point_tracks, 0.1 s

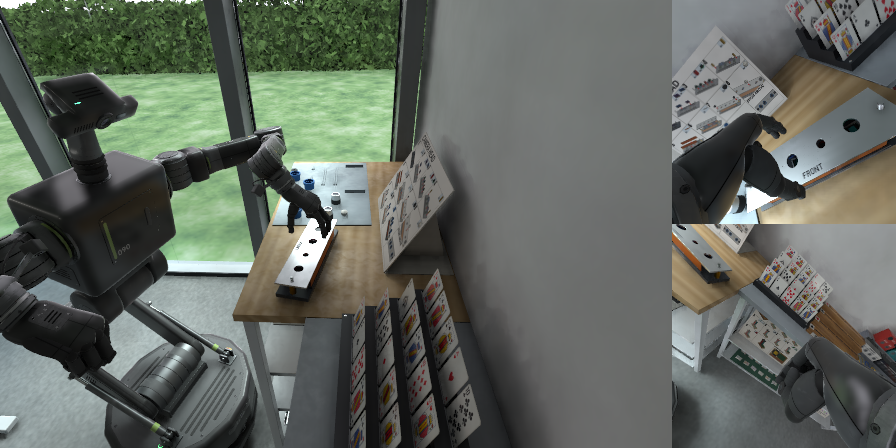R -387 224 566, 2 83 55, 100 -2 -1, 0, tips 21 44 80, 17 48 125, 6 43 74, -10 40 66, -22 39 59. L -80 20 984, 4 83 56, -97 -10 21, 84, tips 16 2 125, 24 -96 125, 7 -97 125, -10 -41 66, -21 -39 59. Base. Camera 654, -3 -83 -55
0: (65.4, 308.9, 0.500)
1: (92.8, 359.8, 0.566)
2: (104.8, 359.6, 0.566)
3: (0.021, 0.044, 0.080)
4: (0.017, 0.048, 0.125)
5: (0.006, 0.043, 0.074)
6: (-0.010, 0.040, 0.066)
7: (-0.022, 0.039, 0.059)
10: (303.2, 192.9, 0.917)
11: (289.5, 228.0, 0.995)
12: (324.5, 231.8, 0.973)
13: (0.016, 0.002, 0.125)
14: (0.024, -0.096, 0.125)
15: (0.007, -0.097, 0.125)
16: (-0.010, -0.041, 0.066)
17: (-0.021, -0.039, 0.059)
base: (0.000, 0.000, 0.000)

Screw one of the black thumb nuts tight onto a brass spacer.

0: (65.3, 308.1, 0.500)
1: (92.6, 359.1, 0.567)
2: (104.7, 358.9, 0.566)
5: (0.006, 0.043, 0.075)
10: (301.0, 182.5, 0.956)
11: (290.8, 217.7, 1.031)
12: (318.6, 219.6, 1.017)
13: (0.015, -0.007, 0.125)
14: (0.024, -0.084, 0.125)
15: (0.007, -0.085, 0.125)
